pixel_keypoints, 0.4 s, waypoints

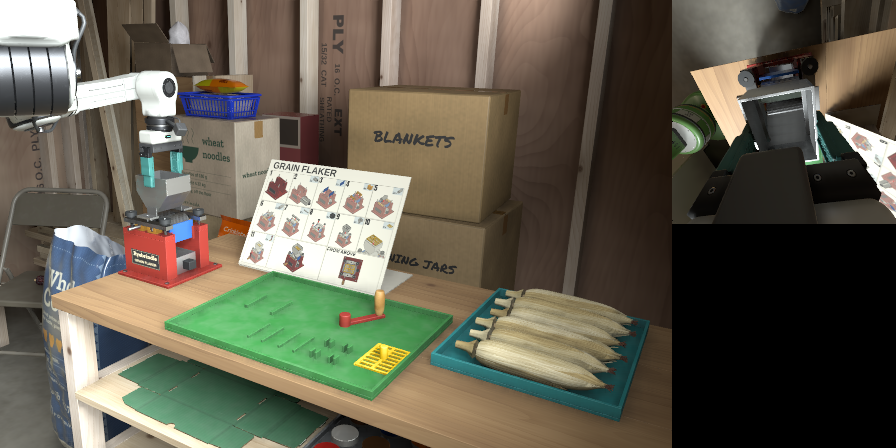R -429 -111 1488, -2 96 27, 53 -22 82, 79. Base. Camera 544, 2 -96 -27

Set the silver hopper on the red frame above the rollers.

R325365501314441504341432499 B500500500
